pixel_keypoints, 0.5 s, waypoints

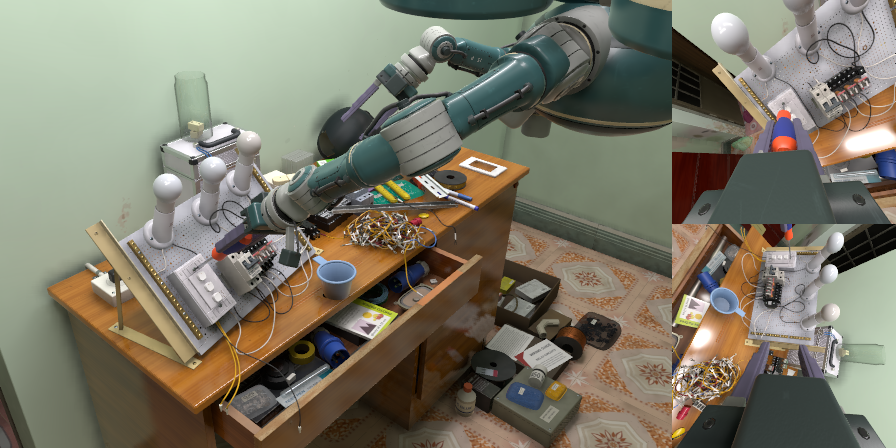R 40 -201 1273, -71 67 23, -69 -72 -2, 42. L -182 38 1068, -64 39 66, 73 3 69, 25. Camera 909, 0 -86 -51

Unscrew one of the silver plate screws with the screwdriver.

R561290500 L432491503397532494387532511
